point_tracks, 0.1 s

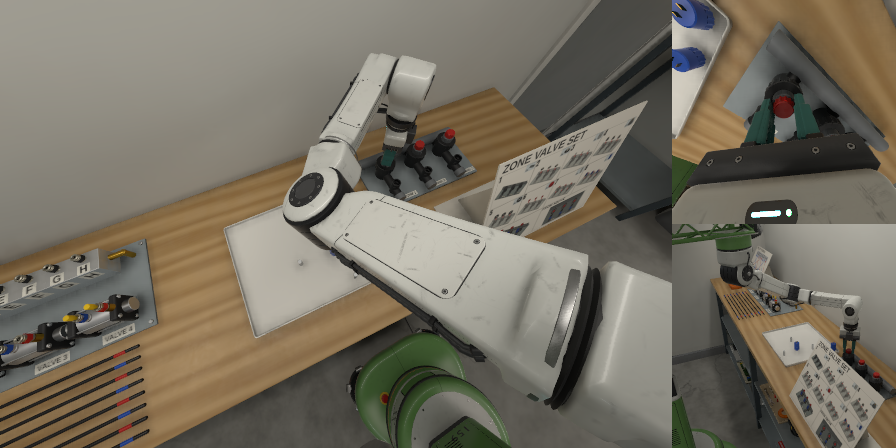R 151 -197 653, 0 37 93, 24 -90 36, 30. Base. Head -28 68. Camera 629, 0 -37 -93
0: (397.6, 122.9, 0.542)
1: (385.4, 162.2, 0.644)
2: (388.2, 148.7, 0.662)
base: (0.000, 0.000, 0.000)
head: (-0.489, 1.187)

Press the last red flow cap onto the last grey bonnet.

0: (398.0, 122.1, 0.539)
1: (385.4, 162.8, 0.640)
2: (388.6, 147.1, 0.661)
head: (-0.490, 1.185)
